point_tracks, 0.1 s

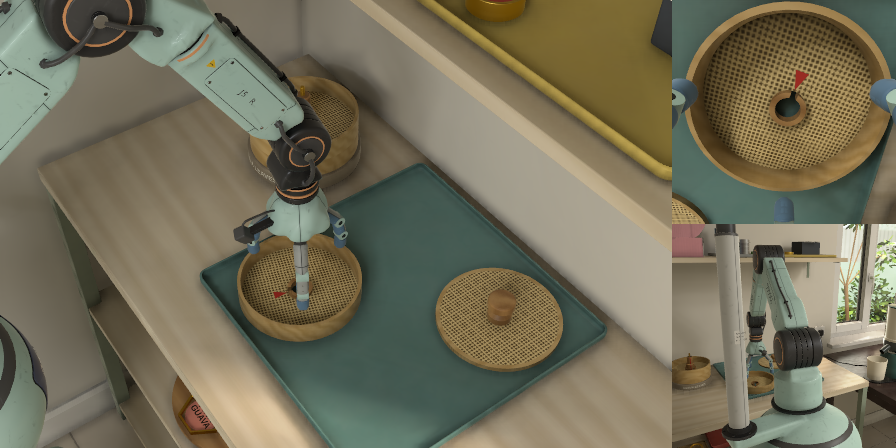R -55 56 1376, -1 69 73, -10 -72 68, 133, tips 0 -75 147, 64 37 147, -64 37 146. Base. Camera 1122, 0 -68 -73
0: (296.6, 204.3, 1.289)
1: (302.0, 301.1, 1.324)
2: (294.2, 223.6, 1.428)
3: (0.000, -0.075, 0.147)
4: (0.064, 0.037, 0.147)
5: (-0.064, 0.037, 0.146)
base: (0.000, 0.000, 0.000)

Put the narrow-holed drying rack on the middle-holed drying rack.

0: (297.1, 211.9, 1.307)
1: (302.4, 308.4, 1.341)
2: (294.5, 229.5, 1.448)
3: (0.000, -0.077, 0.147)
4: (0.066, 0.038, 0.147)
5: (-0.066, 0.038, 0.146)
